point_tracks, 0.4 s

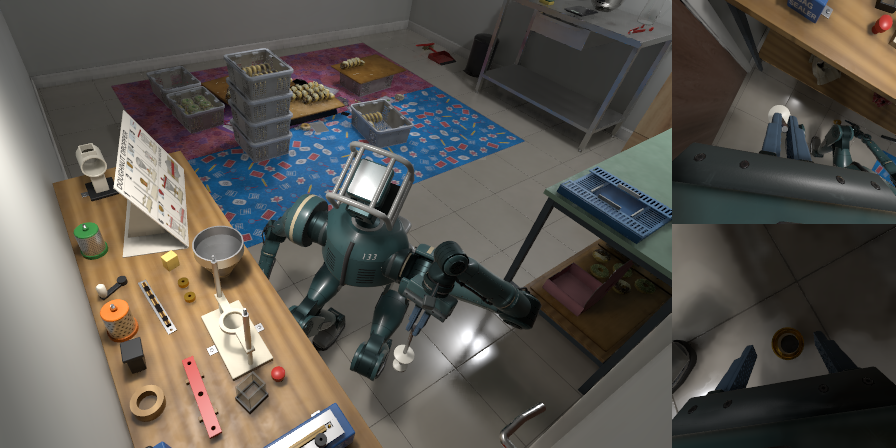R -325 503 1884, 8 97 25, -95 15 -28, 80. L 187 250 1025, -31 84 45, -75 -50 43, 9. Base. Camera 1790, 8 -73 -68
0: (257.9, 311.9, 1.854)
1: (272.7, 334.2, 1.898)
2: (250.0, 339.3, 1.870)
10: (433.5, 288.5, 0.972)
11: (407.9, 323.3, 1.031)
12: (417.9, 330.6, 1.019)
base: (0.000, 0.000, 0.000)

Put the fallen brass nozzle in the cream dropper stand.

0: (258.9, 319.6, 1.888)
1: (273.3, 341.3, 1.931)
2: (251.0, 346.4, 1.904)
10: (433.5, 288.3, 0.971)
11: (409.5, 324.3, 1.029)
12: (416.5, 329.4, 1.021)
